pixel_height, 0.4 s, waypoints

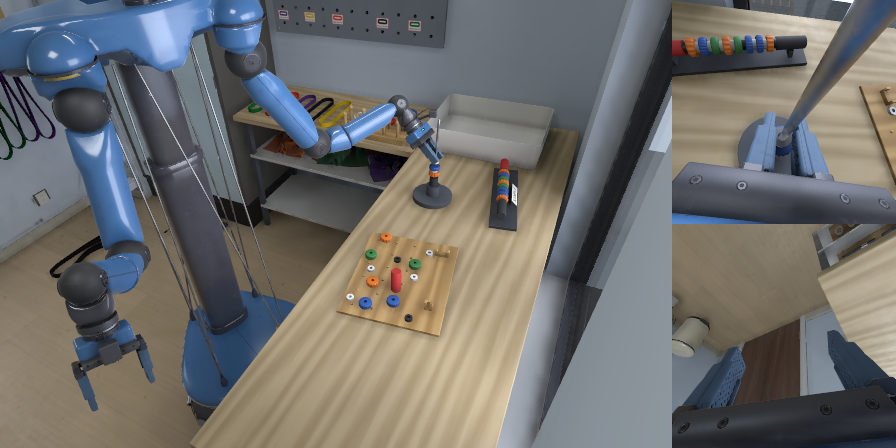R -459 762 473, 11 93 -36, 78 15 61, 94. L 299 830 1363, 57 71 -42, -60 0 -80, 21. Base. Camera 1003, -4 63 78, 100 6 0

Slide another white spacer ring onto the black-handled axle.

R121387241 L435159163500499500513 B500500500
